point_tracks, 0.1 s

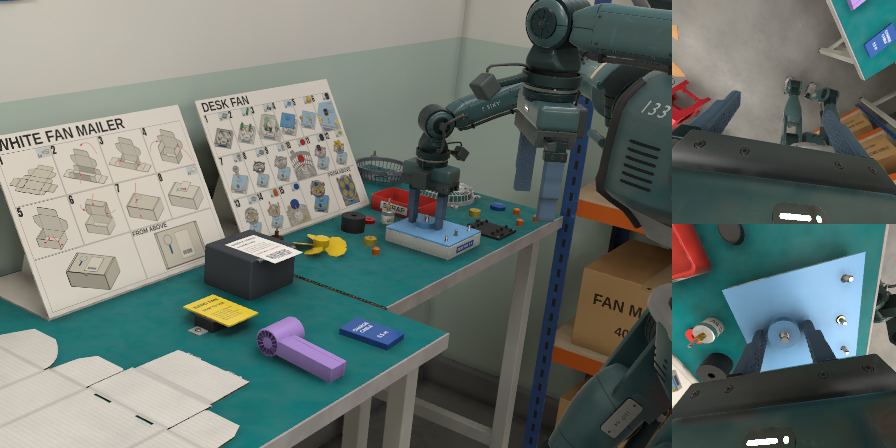R 185 -8 2001, -7 94 34, 80 26 -54, 51. L 240 -35 1180, -8 94 33, -4 -33 94, 110. Base. Camera 679, 8 -94 -33
0: (430.8, 163.3, 1.960)
1: (410.5, 214.9, 2.020)
2: (439.6, 223.5, 1.982)
10: (547.7, 97.1, 1.140)
11: (521.2, 178.9, 1.241)
12: (545.9, 211.5, 1.118)
base: (0.000, 0.000, 0.000)

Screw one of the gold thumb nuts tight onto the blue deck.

0: (431.3, 158.6, 1.956)
1: (410.9, 210.5, 2.016)
2: (440.1, 219.1, 1.978)
